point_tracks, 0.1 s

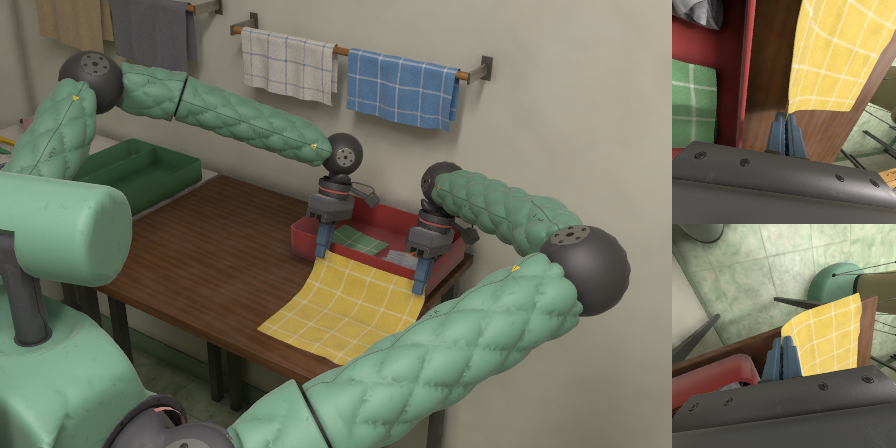R 163 124 1503, -21 96 21, -51 7 -86, 2. L -29 58 1614, -20 96 20, -50 8 -86, 2. Camera 903, 2 -88 -48
0: (432.8, 228.0, 1.478)
1: (420.8, 286.0, 1.512)
2: (416.1, 287.6, 1.494)
10: (332.2, 195.1, 1.590)
11: (318.4, 251.0, 1.604)
12: (323.8, 249.9, 1.623)

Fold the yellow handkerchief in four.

0: (432.8, 228.0, 1.478)
1: (420.9, 285.9, 1.513)
2: (416.0, 287.6, 1.493)
10: (332.1, 195.0, 1.589)
11: (318.2, 251.1, 1.604)
12: (323.8, 249.8, 1.624)
